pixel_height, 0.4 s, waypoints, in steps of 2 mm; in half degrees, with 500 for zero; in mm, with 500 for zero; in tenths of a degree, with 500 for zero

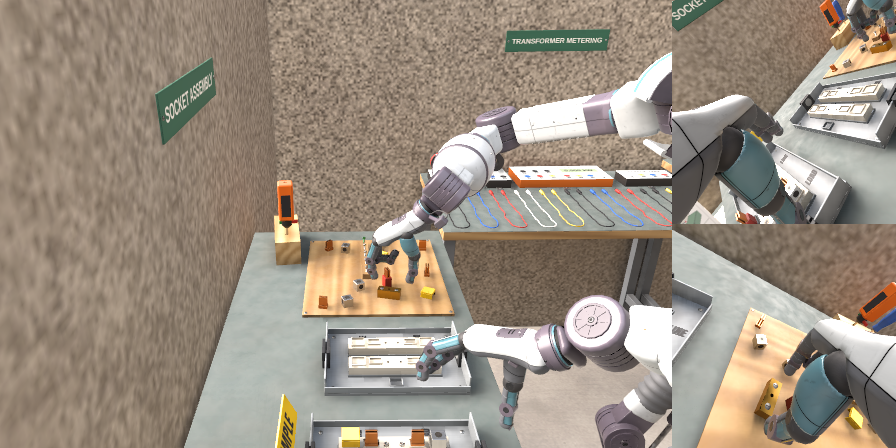R 127 673 1188, 0 100 0, -97 0 25, 43, tips 22 15 153, 21 101 155, 8 55 93. L 203 621 708, -31 95 6, 80 30 -52, 119, tips 21 14 152, 30 -130 154, 6 -130 154. Base. Camera 1592, -1 41 91, 100 1 0

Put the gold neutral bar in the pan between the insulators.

R389287441501500500500t500500500i500500500m500500500 L466392485i500500500m500500500 B500500500
